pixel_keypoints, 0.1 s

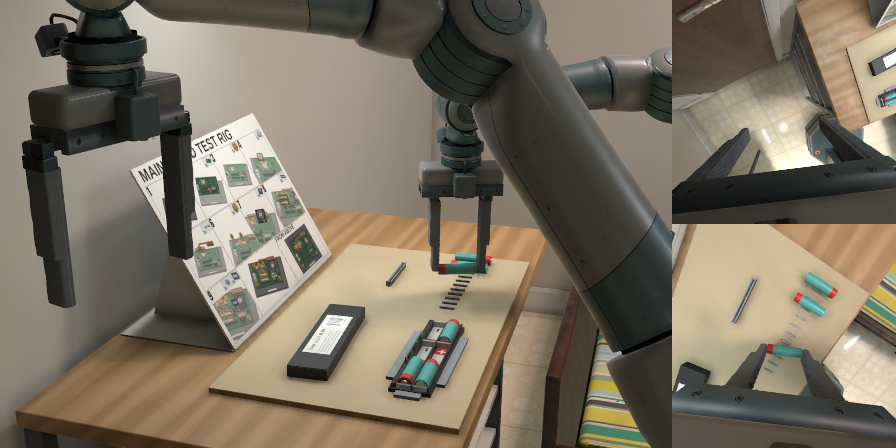R 200 62 1502, 1 95 32, 100 -2 4, 64. L -189 38 819, 2 95 31, 59 -26 76, 128. Base. Camera 599, -1 -95 -32

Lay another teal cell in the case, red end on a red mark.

R618460480595569475637562485 L277366500 B500500500
